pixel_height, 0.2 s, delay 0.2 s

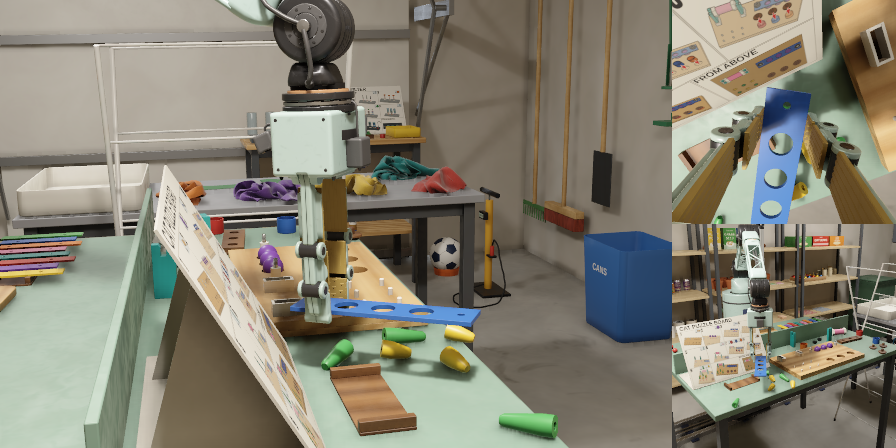R -17 300 988, 2 100 -1, 38 1 93, 51. Base. Camera 396, 0 20 98, 100 2 0

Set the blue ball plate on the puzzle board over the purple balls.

R307273098501431502490 B500500500
